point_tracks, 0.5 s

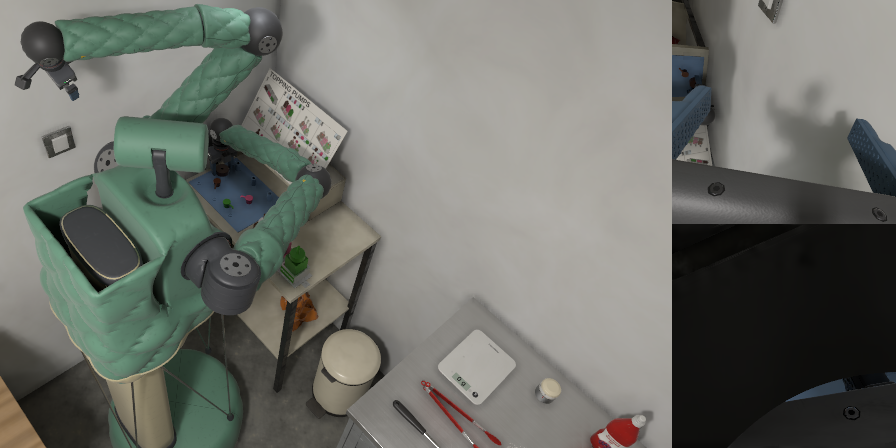R -454 -219 2310, -15 63 76, 80 -38 46, 63. L -687 -365 1433, -31 10 95, -60 -79 -11, 110. Base. Camera 1713, 15 -63 -76
0: (220.9, 146.1, 2.218)
1: (211.7, 171.6, 2.291)
2: (230.3, 164.5, 2.330)
10: (49.6, 57.6, 1.319)
11: (40.2, 53.7, 1.426)
12: (74.5, 96.8, 1.440)
base: (0.000, 0.000, 0.000)

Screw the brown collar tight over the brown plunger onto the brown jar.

0: (221.0, 145.3, 2.216)
1: (213.6, 170.1, 2.293)
2: (228.5, 164.5, 2.324)
10: (49.7, 57.6, 1.320)
11: (40.3, 53.6, 1.426)
12: (74.6, 96.8, 1.441)
